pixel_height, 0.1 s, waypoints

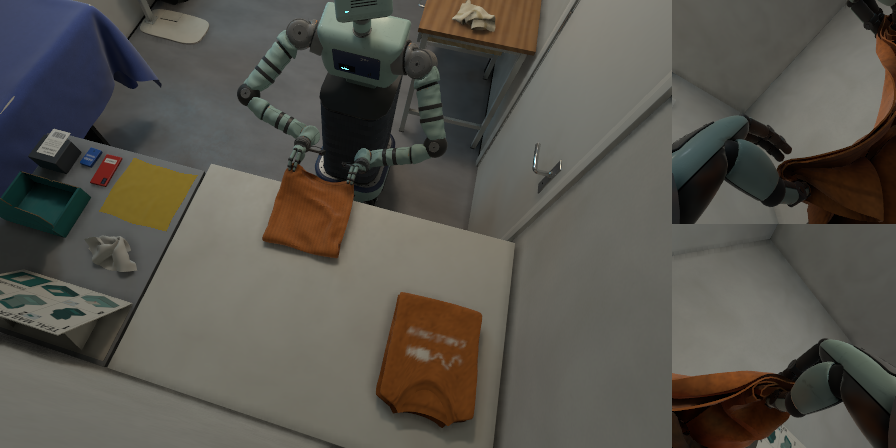R -148 1223 787, -30 25 -92, -8 -97 -23, 0, tips 13 30 105, 17 43 106, 2 42 105. L 62 1278 754, -32 9 -94, 3 100 8, 37, tips 13 -15 105, 17 -64 106, 4 -64 105. Base. Camera 1315, 1 91 42, 100 -1 0

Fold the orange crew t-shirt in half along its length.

R292168092500500500499t503528487i498482491m502493496 L348184034500500500487t500494500i500509500m500508500 B499500500
